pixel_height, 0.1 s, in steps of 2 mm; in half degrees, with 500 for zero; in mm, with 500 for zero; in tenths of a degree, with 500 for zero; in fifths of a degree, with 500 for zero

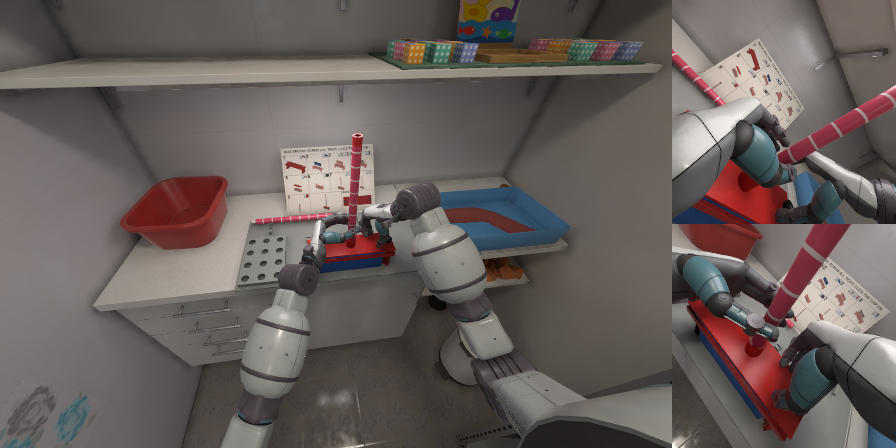R 130 561 551, 0 100 -1, -52 1 85, 42, tips 21 26 153, 30 88 154, 6 89 154. L 49 496 549, 90 0 43, 43 0 -90, 34, tips 22 -27 154, 30 -81 154, 6 -82 154. Base. Head -8 42. Camera 1552, 0 67 74, 100 0 0

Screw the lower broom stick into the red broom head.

R372240488500500500501t500501500i500501500m500501501 L346225527500500500486t500494499i500498501m500499501 B500500500
